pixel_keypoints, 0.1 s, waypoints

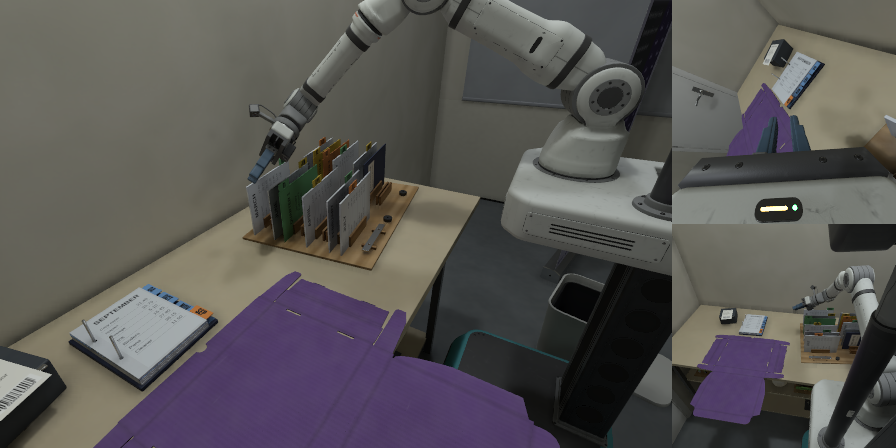R -184 -110 806, -43 82 -38, -36 23 90, 17. Base. Camera 535, -3 -86 -51

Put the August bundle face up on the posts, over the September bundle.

R456341579442396595435402595 B501500500
